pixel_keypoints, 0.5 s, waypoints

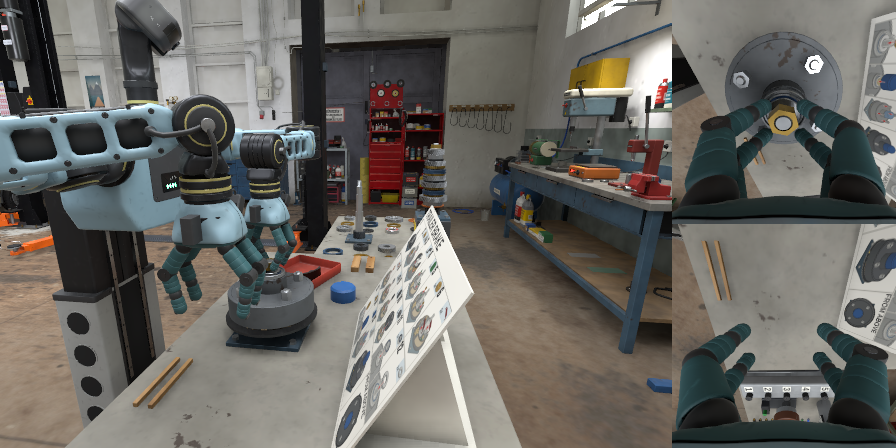R -156 99 476, 1 97 25, 99 3 -15, 68, tips 19 -42 131, 19 42 131, -19 42 131, -19 -42 131. L -137 75 743, 1 97 25, 93 8 -35, 25, tips 19 21 131, 19 -21 131, -19 -21 131, -19 21 131. Base. Camera 1258, -1 -97 -25

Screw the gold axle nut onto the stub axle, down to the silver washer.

R373478501353608501412614501t500499500i500500500r500499500 L430468499442548537424558462t500500500i500500500m500500500r500500500
